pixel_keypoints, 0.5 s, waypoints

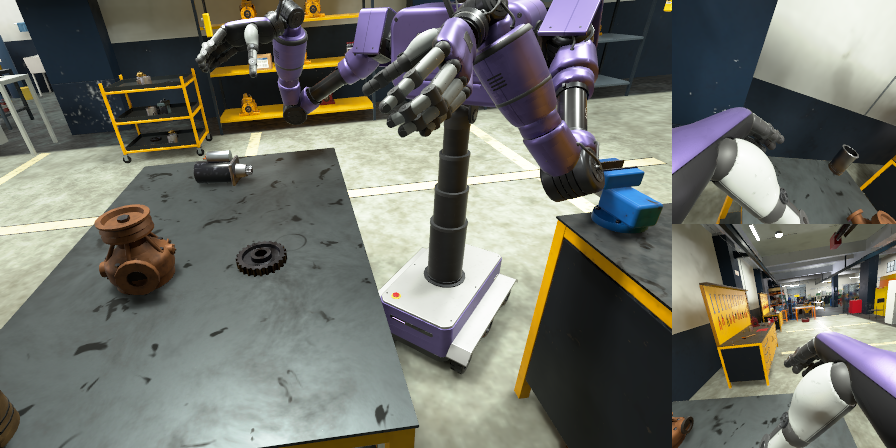R -396 -578 1404, -25 94 -23, -97 -24 7, 168, tips 26 -19 216, 37 182 218, 7 183 219, -22 184 213, -49 181 180. L 93 -263 792, -81 54 20, -12 -50 86, 168, tips 26 19 216, 37 -182 218, 7 -183 219, -22 -184 213, -49 -181 180. Camera 1539, -7 -86 -50

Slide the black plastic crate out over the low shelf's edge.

R401225497416274499367256497t500506501i500494501m500493500r500493500l500495503 L591256509532296505554326506t500494501i500506501m500507500r500507500l500505503
